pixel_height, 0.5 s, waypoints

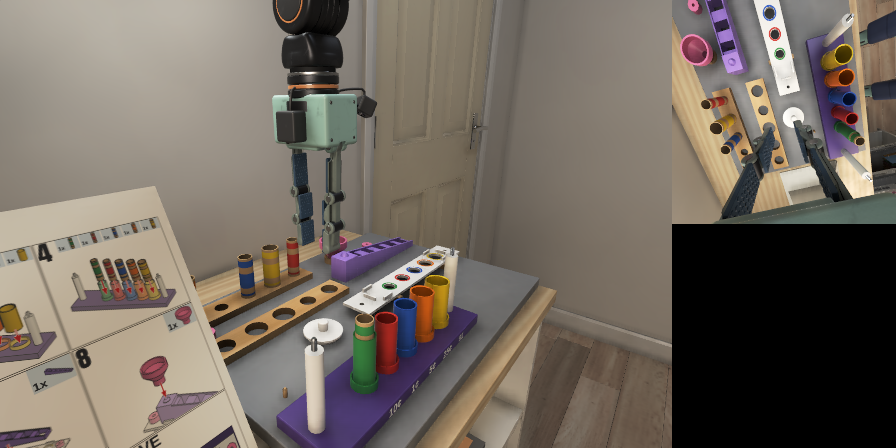R -27 178 495, 0 100 0, 75 0 -66, 36. Base. Camera 345, 0 32 95, 100 1 0

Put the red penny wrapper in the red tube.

R290219138499500501500 B500500500
